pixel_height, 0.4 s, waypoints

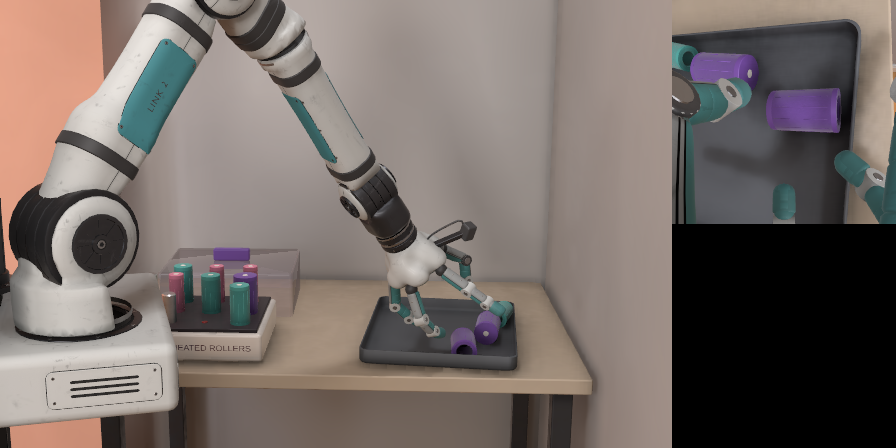R 174 467 1486, 51 81 29, -74 58 -35, 78, tips 0 -48 147, 108 -35 134, 27 38 147, -28 38 147, -112 -36 130. Base. Camera 554, 0 22 98, 100 0 0

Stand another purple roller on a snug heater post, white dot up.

R447296100502445502510t500495500i503499497m502503500r497504500l499500499 B500500500
